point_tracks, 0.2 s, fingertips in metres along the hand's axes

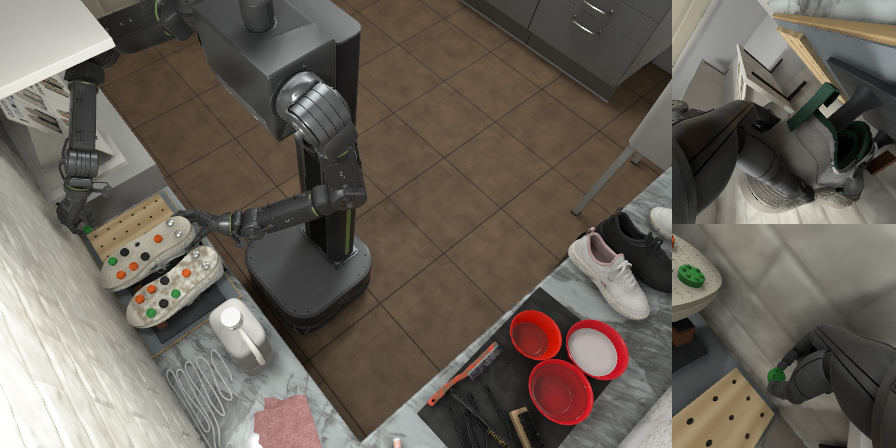R -670 11 1270, 0 49 87, -61 69 -39, 8, tips 13 25 105, 13 53 106, 6 37 54, -8 34 49, -18 33 44. L -426 31 1292, -78 51 -37, 62 68 -38, 68, tips 13 7 104, 18 -71 106, 4 -76 106, -10 -77 103, -23 -76 92. Base. Camera 1271, 0 -49 -87
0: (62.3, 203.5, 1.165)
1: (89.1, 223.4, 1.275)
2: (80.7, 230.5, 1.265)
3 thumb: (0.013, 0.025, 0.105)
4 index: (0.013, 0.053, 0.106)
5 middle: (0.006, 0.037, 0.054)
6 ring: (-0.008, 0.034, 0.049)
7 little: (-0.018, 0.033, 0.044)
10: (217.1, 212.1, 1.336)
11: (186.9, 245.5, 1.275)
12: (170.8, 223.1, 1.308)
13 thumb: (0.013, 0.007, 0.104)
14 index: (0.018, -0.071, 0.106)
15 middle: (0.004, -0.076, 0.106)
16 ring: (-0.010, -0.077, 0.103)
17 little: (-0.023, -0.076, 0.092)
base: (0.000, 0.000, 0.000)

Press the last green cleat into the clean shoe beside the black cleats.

0: (61.2, 196.8, 1.109)
1: (89.1, 218.5, 1.218)
2: (83.5, 224.5, 1.210)
3 thumb: (0.014, 0.038, 0.101)
4 index: (0.015, 0.040, 0.102)
5 middle: (0.006, 0.038, 0.053)
6 ring: (-0.008, 0.035, 0.048)
10: (217.0, 212.2, 1.335)
11: (185.4, 243.6, 1.278)
12: (172.0, 225.0, 1.305)
13 thumb: (0.010, -0.025, 0.106)
14 index: (0.017, -0.053, 0.103)
15 middle: (0.003, -0.067, 0.104)
16 ring: (-0.010, -0.072, 0.103)
17 little: (-0.023, -0.073, 0.092)
